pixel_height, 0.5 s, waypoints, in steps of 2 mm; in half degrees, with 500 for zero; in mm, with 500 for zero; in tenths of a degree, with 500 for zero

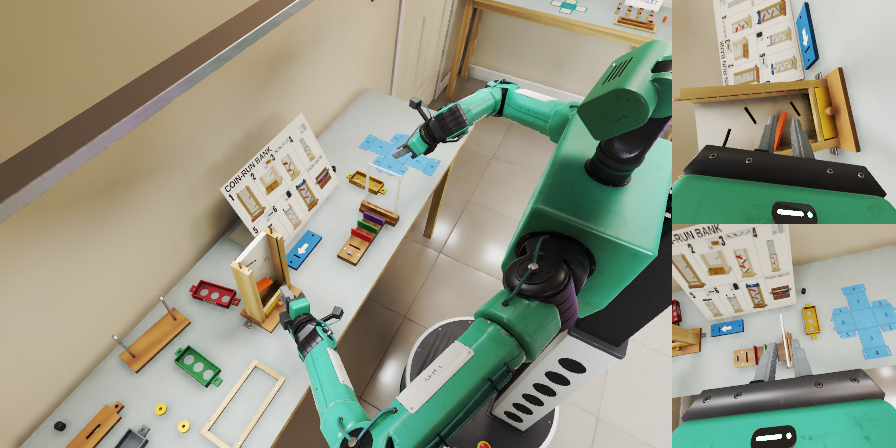R 181 845 952, -53 78 33, 53 0 85, 22. L -145 1018 574, -45 31 84, -2 93 -36, 21. Base. Camera 1936, 0 78 63, 100 1 0

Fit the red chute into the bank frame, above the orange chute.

R398151545500500500500 L315267460513460443500 B500500500
